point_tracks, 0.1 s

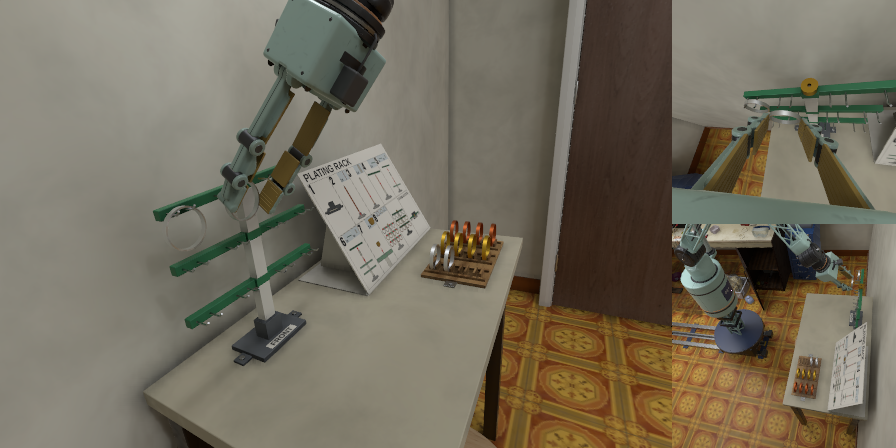R -115 -44 496, -52 79 32, 53 1 85, 59. Camera 404, -10 -94 -33
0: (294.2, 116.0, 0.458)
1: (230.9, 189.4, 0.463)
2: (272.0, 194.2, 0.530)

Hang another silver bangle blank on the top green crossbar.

0: (285.1, 119.0, 0.468)
1: (226.1, 191.4, 0.476)
2: (262.3, 195.3, 0.535)
